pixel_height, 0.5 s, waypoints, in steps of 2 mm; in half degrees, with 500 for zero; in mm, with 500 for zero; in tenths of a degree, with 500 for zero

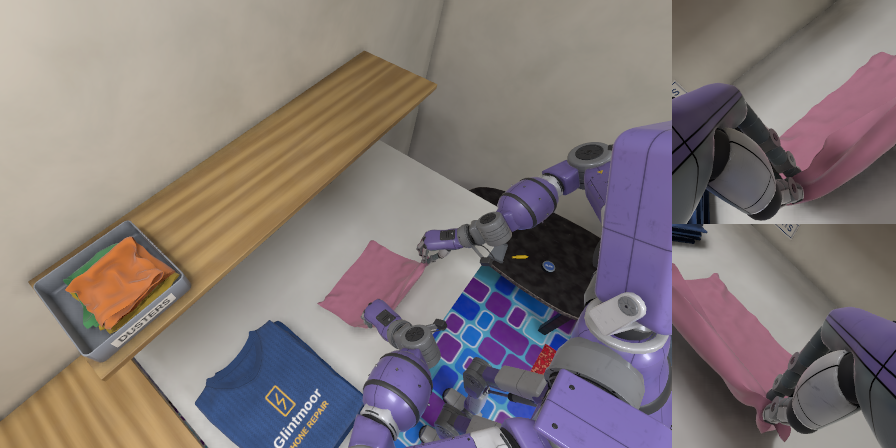R 271 940 503, -16 99 -1, -96 -15 23, 0, tips 17 37 125, 21 51 126, 3 50 126, -13 47 122. L 114 940 319, -6 99 15, 62 15 -77, 0, tips 16 -35 124, 21 -49 125, 4 -46 125, -12 -47 121. Base. Camera 1826, 0 83 56, 100 0 0

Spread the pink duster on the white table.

R434272423502500505500t504547473i496471484m502486493r500500500 L387332422504504504500t505458477i496527485m501512492r500500500 B500500500
